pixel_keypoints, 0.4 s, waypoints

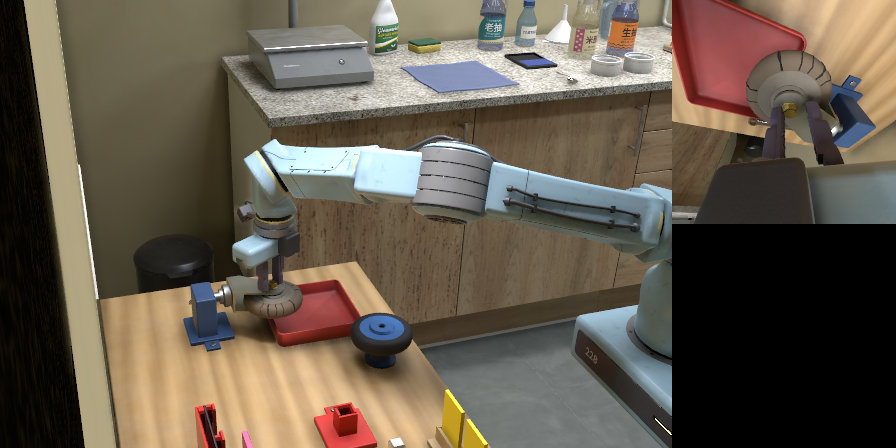R -102 90 1370, -3 90 45, -65 32 -69, 23. Base. Camera 795, 2 -89 -45

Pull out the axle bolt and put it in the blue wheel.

R438482499442575494435582505
